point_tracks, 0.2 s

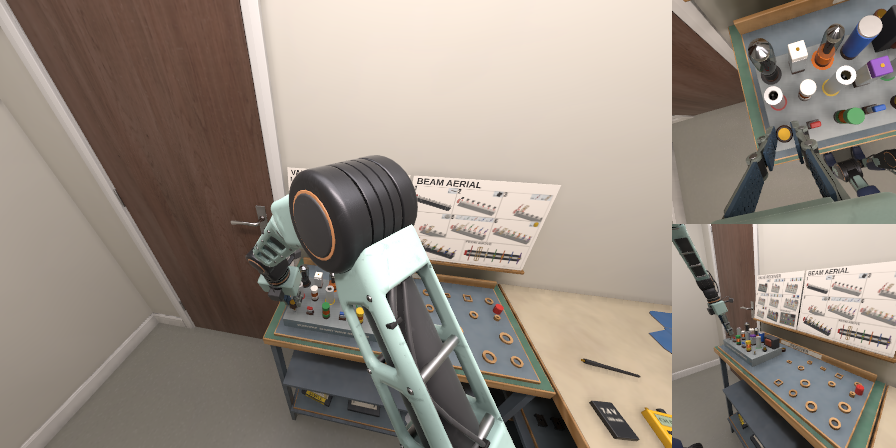R -139 245 724, 6 63 77, 98 10 -16, 26. Base. Camera 714, 0 -84 -55
0: (282.7, 283.5, 0.631)
1: (285.0, 298.2, 0.728)
2: (298.6, 300.4, 0.720)
base: (0.000, 0.000, 0.000)

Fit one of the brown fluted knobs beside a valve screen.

0: (283.0, 284.1, 0.633)
1: (286.6, 298.9, 0.728)
2: (297.2, 300.6, 0.723)
